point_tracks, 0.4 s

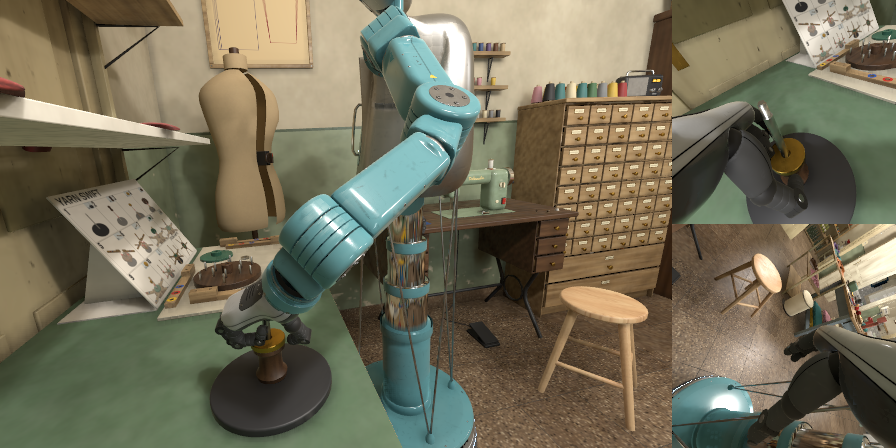R 279 23 1236, -4 100 -3, 98 3 -19, 96, tips 15 -12 123, 21 106 124, 4 106 125. L -94 166 438, 10 78 61, 99 -6 -8, 35, tips 15 -12 111, 15 -81 112, 6 -44 74. Base. Camera 329, -5 -97 -24
0: (406.8, 198.6, 1.240)
1: (390.8, 228.4, 1.247)
2: (421.0, 229.5, 1.225)
3: (0.015, -0.012, 0.123)
4: (0.021, 0.106, 0.124)
5: (0.004, 0.106, 0.125)
10: (244.0, 285.3, 0.364)
11: (287.3, 341.6, 0.435)
12: (248.6, 342.9, 0.440)
13: (0.015, -0.012, 0.111)
14: (0.015, -0.081, 0.112)
15: (0.006, -0.044, 0.074)
base: (0.000, 0.000, 0.000)

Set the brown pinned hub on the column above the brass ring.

10: (236.5, 284.8, 0.343)
11: (283.3, 344.2, 0.414)
12: (242.6, 345.5, 0.419)
